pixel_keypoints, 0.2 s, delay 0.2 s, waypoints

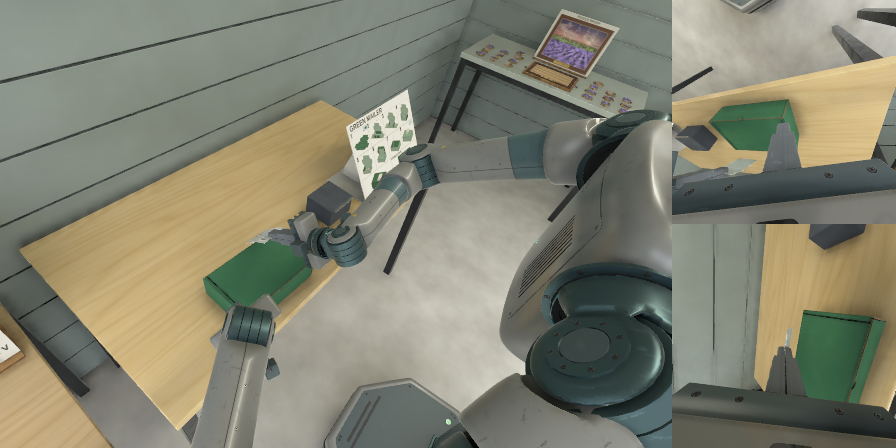R -158 29 927, -70 -6 71, 32 86 39, 0. L -205 216 808, -26 19 95, -75 59 -32, 0. Base. Camera 910, 14 -67 -73

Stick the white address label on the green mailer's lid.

R463534492432521493435531493 L410647500404646499413635502 B500500500
